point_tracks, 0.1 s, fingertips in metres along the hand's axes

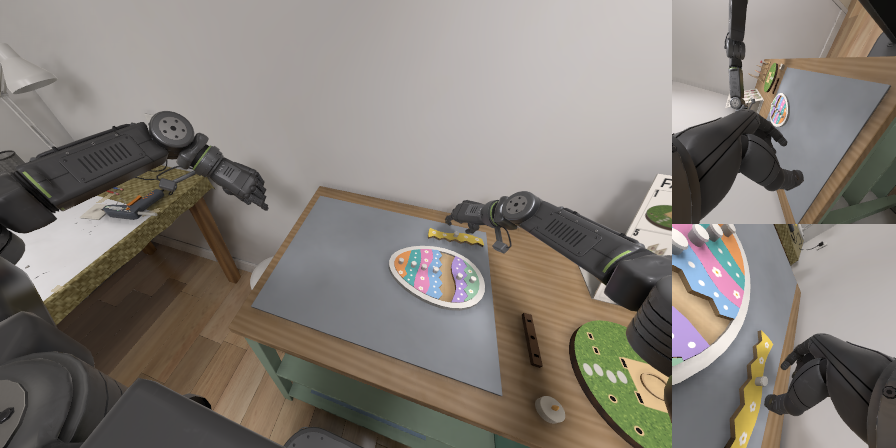R 349 8 714, 22 37 90, -82 -43 37, 25, tips 13 13 104, 13 65 105, 5 37 62, -8 34 55, -18 33 50. L -183 -46 575, 22 42 88, -88 -30 37, 24, tips 13 -14 105, 13 -65 106, 5 -37 62, -8 -33 55, -18 -33 50. Base. Camera 561, 0 -71 -71
0: (469.0, 207.8, 0.605)
1: (465.7, 229.2, 0.705)
2: (450.0, 222.3, 0.722)
3 thumb: (0.013, 0.013, 0.104)
4 index: (0.013, 0.065, 0.105)
5 middle: (0.005, 0.037, 0.062)
6 ring: (-0.008, 0.034, 0.055)
7 little: (-0.018, 0.033, 0.050)
10: (222.7, 171.3, 0.469)
11: (247.7, 200.4, 0.583)
12: (262.5, 205.7, 0.566)
13 thumb: (0.013, -0.014, 0.105)
14 index: (0.013, -0.065, 0.106)
15 middle: (0.005, -0.037, 0.062)
16 ring: (-0.008, -0.033, 0.055)
17 little: (-0.018, -0.033, 0.050)
base: (0.000, 0.000, 0.000)

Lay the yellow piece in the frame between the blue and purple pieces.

0: (467.0, 213.0, 0.613)
1: (462.8, 232.7, 0.715)
2: (449.9, 226.8, 0.729)
3 thumb: (0.013, 0.019, 0.104)
4 index: (0.012, 0.061, 0.105)
10: (222.7, 171.3, 0.469)
11: (247.6, 200.4, 0.583)
12: (262.5, 205.7, 0.566)
13 thumb: (0.013, -0.013, 0.104)
17 little: (-0.018, -0.033, 0.049)
